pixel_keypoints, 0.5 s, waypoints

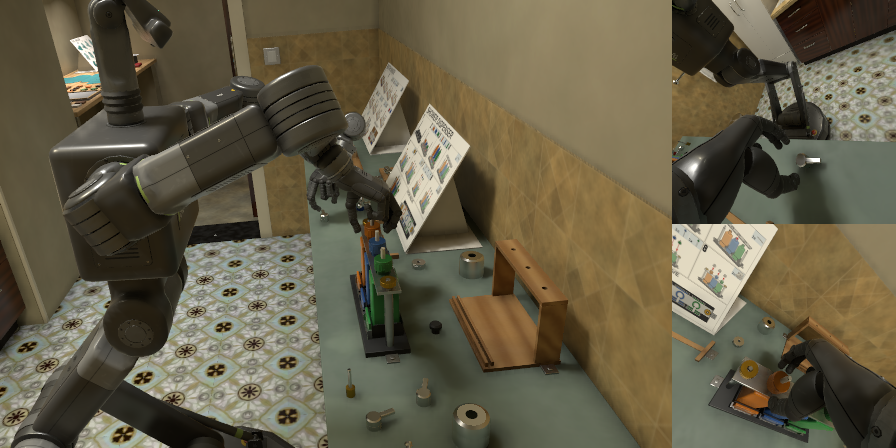R 74 4 1100, 7 90 43, 100 -6 -3, 44, tips 16 17 125, 24 77 126, 6 77 125, -10 40 66, -22 39 59. L -30 -60 1494, 7 90 43, 77 -32 55, 46, tips 15 -17 124, 24 -77 126, 6 -77 125, -10 -40 66, -21 -39 60. Base. Camera 1470, -7 -90 -43

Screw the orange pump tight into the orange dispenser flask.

R532419501523502501546500502t500512500i500489500m500489501r500500500l500500500 L485406501499461502478473499t500501500m500500500r500500500l500500499
